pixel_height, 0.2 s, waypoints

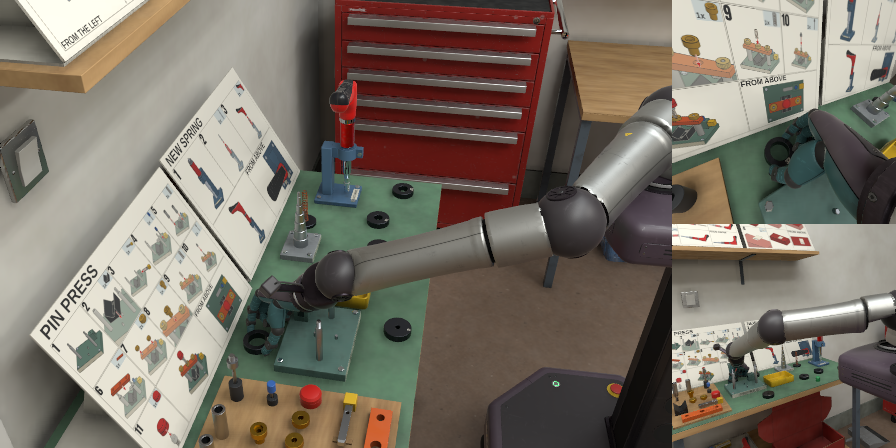R -139 879 865, -35 91 -21, -52 0 85, 28, tips 15 17 124, 15 77 126, 6 44 72, -10 40 64, -21 39 57. Camera 895, 0 59 81, 100 0 0

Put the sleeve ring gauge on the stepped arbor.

R261307061500500500485t501516497i502484497m500500496r500500496l501501496
